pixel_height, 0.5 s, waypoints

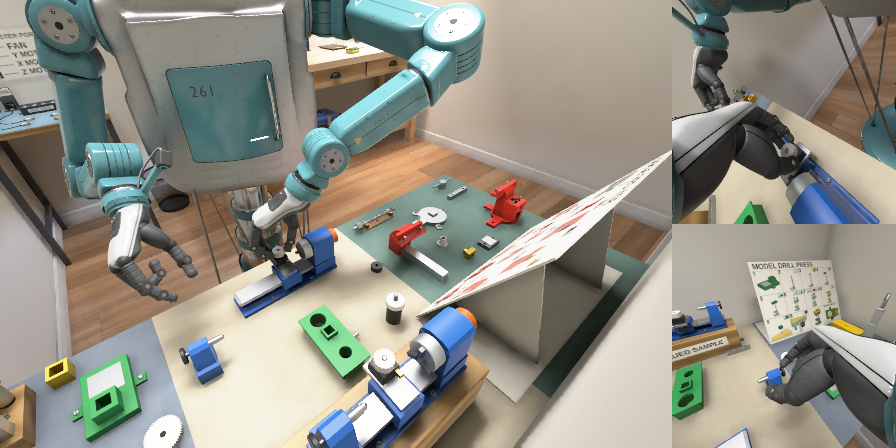R -254 360 334, 63 76 -14, -22 0 -97, 20, tips 16 23 125, 15 72 125, 7 44 74. L -128 421 477, 0 100 1, 94 0 34, 21, tips 14 -30 124, 25 -65 125, 6 -66 125. Base. Camera 503, -2 61 80, 100 3 0

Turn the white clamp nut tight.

R178281143500500500501t500501500i500500500m500500499 L278247082499402499506t501504500i499497500m500499500 B500500500
